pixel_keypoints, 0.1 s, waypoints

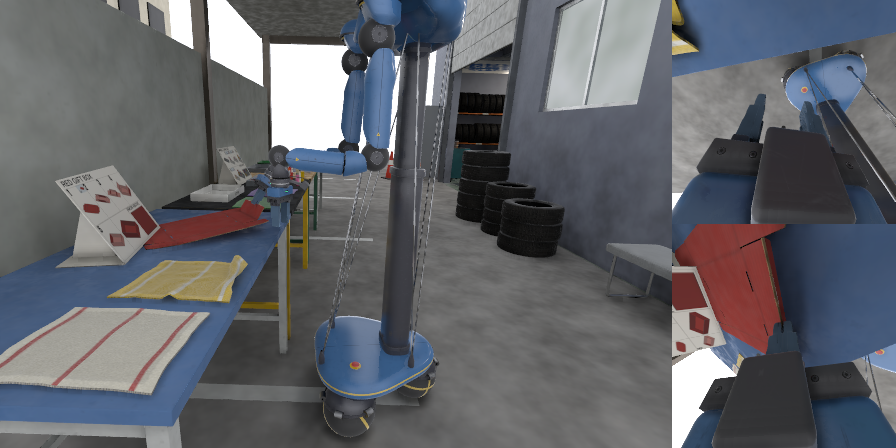R -368 -99 1628, -49 86 -12, 64 45 62, 2. L -193 -10 1251, -2 97 25, 37 -23 90, 50. Base. Camera 1232, 3 -97 -26

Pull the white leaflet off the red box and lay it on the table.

R409384439404424460406425455 L444444500 B500499500
